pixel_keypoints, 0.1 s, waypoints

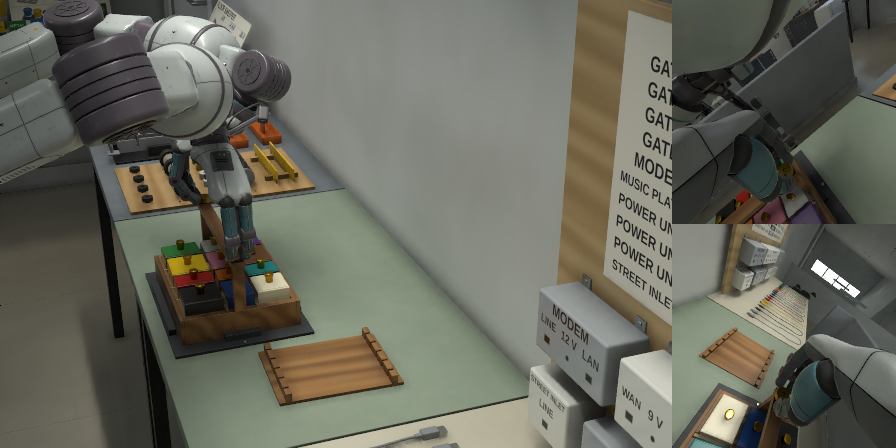R -165 36 1645, 2 92 40, 24 38 -89, 17, tips 21 39 153, 34 77 155, 9 77 154. L -246 -60 1872, 2 92 40, 99 -8 13, 16, tips 21 -39 153, 34 -75 155, 9 -76 154. Base. Camera 1708, -2 -92 -40

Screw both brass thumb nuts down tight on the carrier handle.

R396429500399527496402535504t501502500i500499500m501499500 L364360500375451499363452500t500499500i500501499m500502499 B500500500
